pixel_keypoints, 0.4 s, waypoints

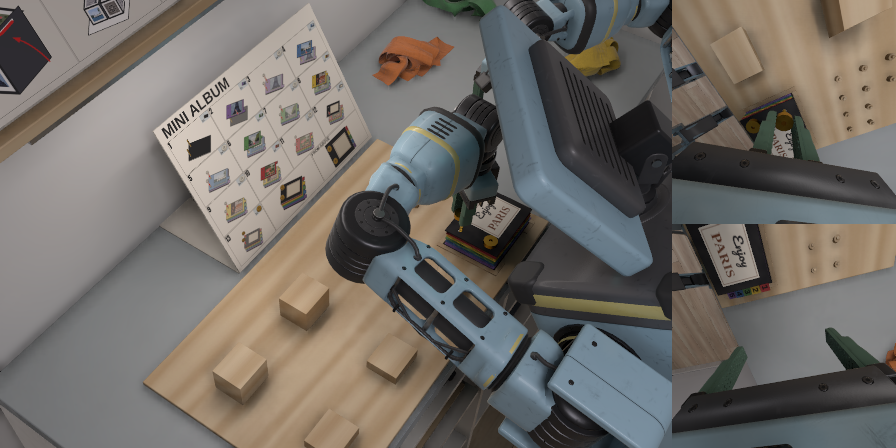R 309 -192 1566, 1 64 77, -82 -43 37, 110. L 216 -20 1487, -2 65 76, -31 -73 61, 23. Base. Camera 1224, 0 -65 -76

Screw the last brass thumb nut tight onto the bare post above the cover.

R678263500701361500637320500 L635413508621474507630497509 B499500500
